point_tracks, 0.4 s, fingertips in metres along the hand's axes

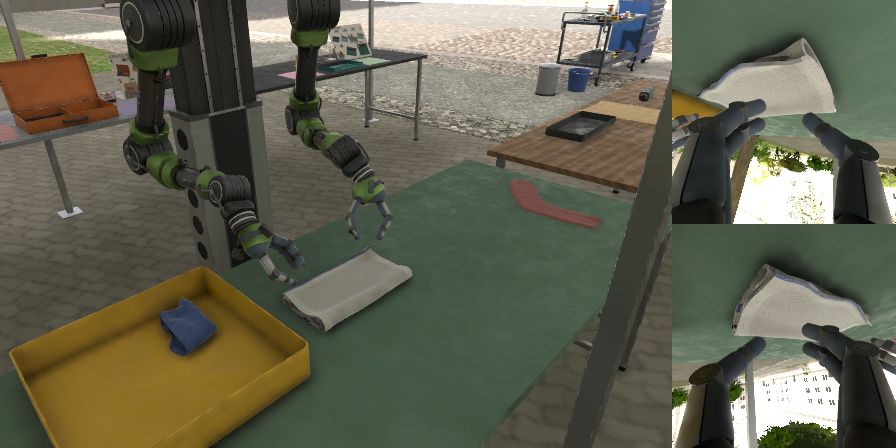R -98 109 1110, 69 65 32, 14 -55 82, 40, tips 0 -29 145, 12 28 147, -12 28 146. L 85 25 1257, -3 97 -24, 99 5 9, 40, tips 0 29 145, 12 -28 147, -12 -28 147. Base. Camera 705, -3 -88 -47
0: (253.5, 236.9, 1.072)
1: (289.6, 278.4, 1.085)
2: (295.1, 262.0, 1.134)
3 thumb: (0.000, -0.029, 0.145)
4 index: (0.012, 0.028, 0.147)
5 middle: (-0.012, 0.028, 0.146)
10: (367.8, 188.7, 1.286)
11: (378.7, 233.0, 1.260)
12: (356.0, 231.9, 1.254)
13 thumb: (0.000, 0.029, 0.145)
14 index: (0.012, -0.028, 0.147)
15 middle: (-0.012, -0.028, 0.147)
base: (0.000, 0.000, 0.000)

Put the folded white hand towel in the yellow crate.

0: (246.8, 245.9, 1.090)
1: (288.1, 281.5, 1.092)
2: (299.9, 258.1, 1.104)
10: (365.6, 194.5, 1.315)
11: (377.8, 235.4, 1.268)
12: (364.4, 226.6, 1.228)
